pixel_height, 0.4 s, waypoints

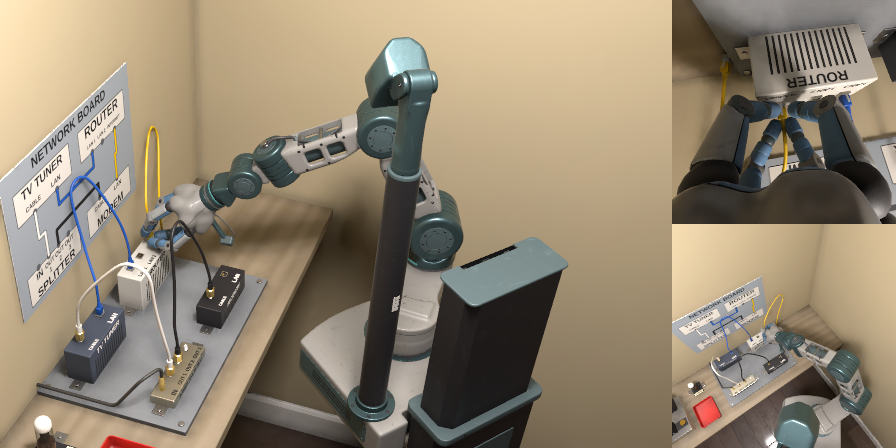R -301 1186 1486, -75 66 8, -61 -64 -47, 14, tips 0 -19 157, 20 0 158, 0 13 161, -16 0 158. Base. Camera 1312, 4 61 79, 100 -7 0

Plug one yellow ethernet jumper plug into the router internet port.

R151235115500500500501t500496502i500500500m500498497r513500494 B500500500
